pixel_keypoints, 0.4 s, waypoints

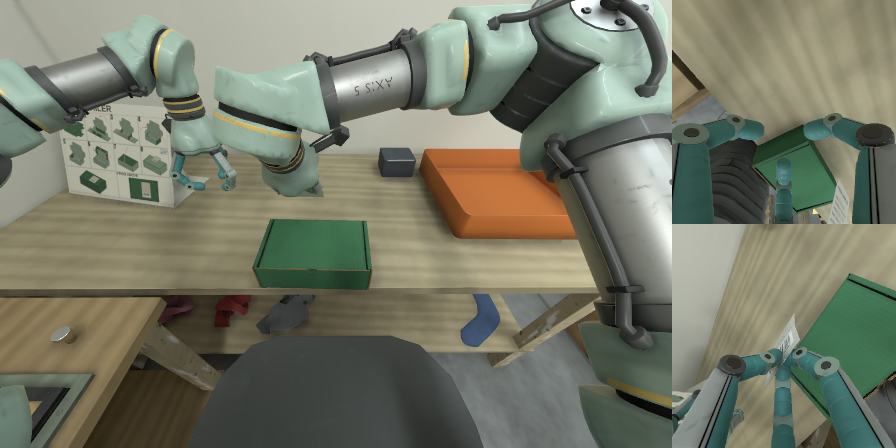R -68 -79 450, 2 10 99, -2 99 -10, 0, tips 0 -10 145, 5 1 145, -5 1 145. L -269 -88 509, 0 74 67, 2 -67 74, 47, tips 0 31 132, 27 -16 133, -27 -16 133. Base. Head 0 42. Camera 457, 0 -74 -67

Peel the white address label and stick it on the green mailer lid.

R452409500465425503465458498t500522486i473487477m528486476 L360362495386432492375454502t500500500i500500500m500500500 B500500500 E501500
